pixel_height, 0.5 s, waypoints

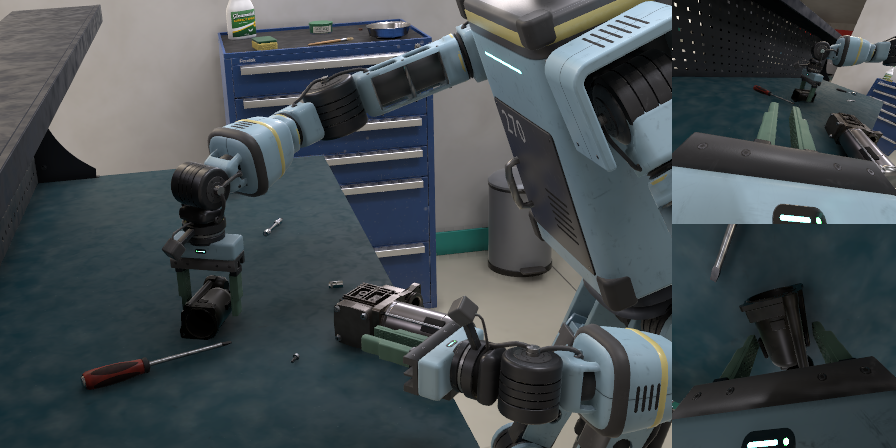R -240 662 1453, -1 100 1, -97 -2 25, 76. L 23 555 1090, -81 -1 59, 59 0 81, 18. Base. Camera 697, -2 34 94, 100 5 0

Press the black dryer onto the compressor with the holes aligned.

R211304035500500500474 L377339142500500500500 B500500500
